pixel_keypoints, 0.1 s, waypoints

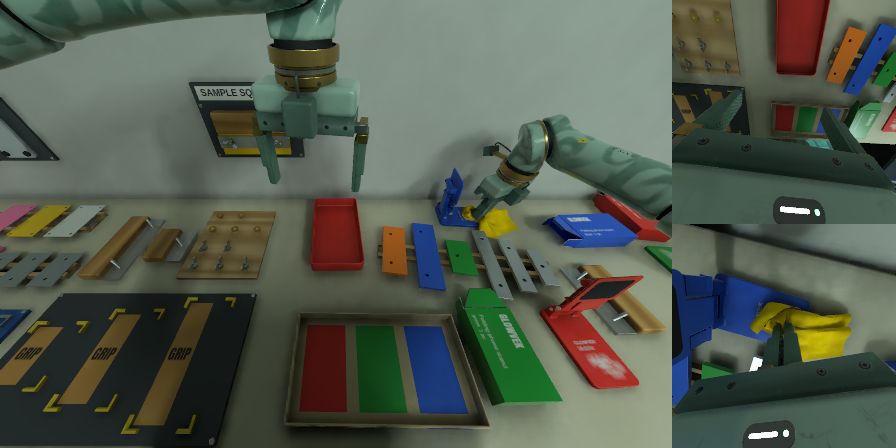R 373 -26 582, -7 63 77, 91 -28 31, 3. L -31 -67 324, 0 71 71, 99 11 -11, 110. Base. Camera 1238, 0 -71 -71

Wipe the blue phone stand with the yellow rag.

R665420557632475546641471549 L471286505 B500500500
